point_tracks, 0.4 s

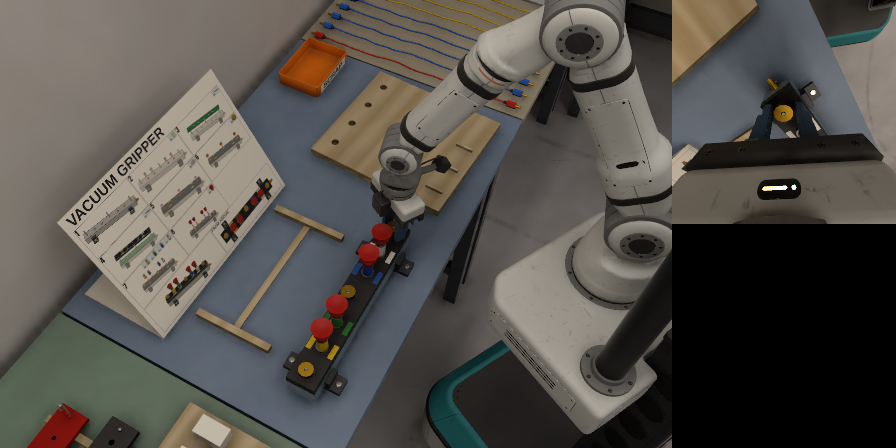R 112 6 1352, 0 59 81, 49 70 -51, 32. Base. Camera 1177, 0 -59 -81
0: (397.3, 186.8, 1.255)
1: (385.6, 216.5, 1.365)
2: (400.2, 235.7, 1.338)
base: (0.000, 0.000, 0.000)

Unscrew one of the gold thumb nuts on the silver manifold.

0: (397.4, 186.9, 1.254)
1: (388.3, 218.2, 1.362)
2: (397.6, 234.3, 1.340)
